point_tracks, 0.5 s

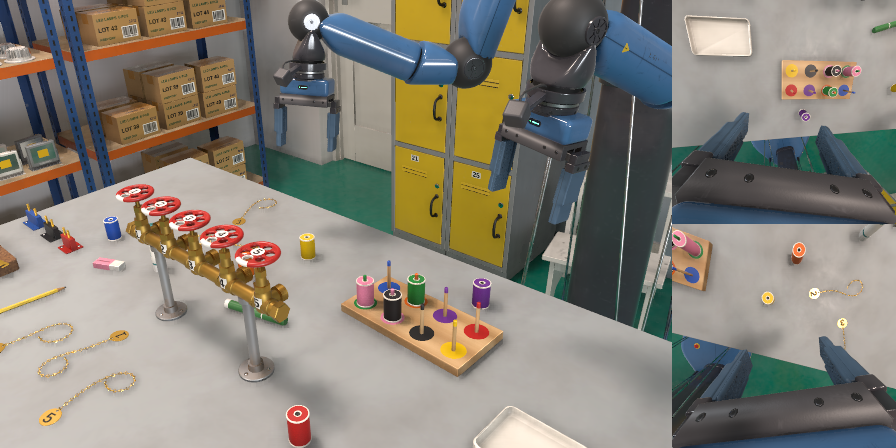R -58 -161 1167, -4 93 35, -96 -14 26, 94. L 257 -37 799, -7 87 49, -56 -44 70, 94. Base. Camera 606, -4 -88 -47
0: (306.5, 78.0, 1.124)
1: (333.2, 143.6, 1.152)
2: (278.2, 137.8, 1.181)
10: (549.2, 109.1, 0.741)
11: (494.9, 179.0, 0.839)
12: (562.2, 213.6, 0.759)
base: (0.000, 0.000, 0.000)

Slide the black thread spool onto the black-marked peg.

0: (307.4, 77.5, 1.124)
1: (333.9, 143.2, 1.152)
2: (278.8, 137.3, 1.181)
10: (550.4, 108.5, 0.741)
11: (495.8, 178.4, 0.839)
12: (563.2, 213.0, 0.760)
base: (0.018, -0.015, 0.000)
